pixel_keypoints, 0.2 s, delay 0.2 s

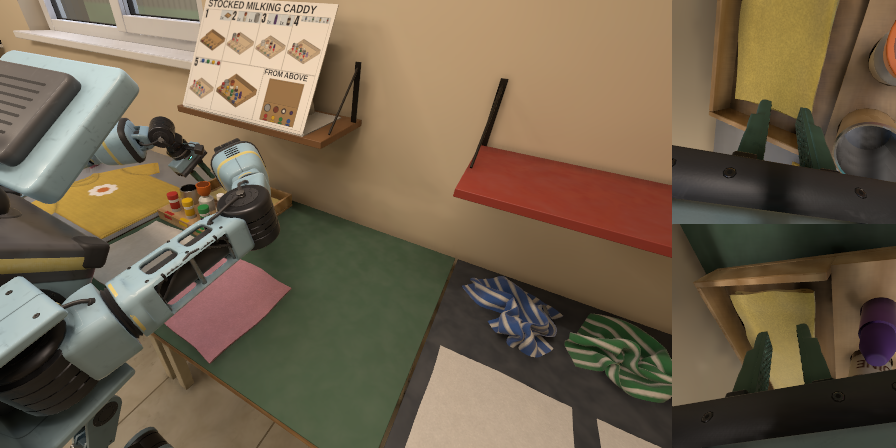R -262 -85 1009, 4 45 89, -47 80 -38, 26. L -442 -154 1091, 34 56 76, -47 80 -38, 26. Base. Camera 607, 5 -82 -57

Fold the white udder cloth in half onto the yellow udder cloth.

R399419467418437473411455480 L339387469364428481372411475
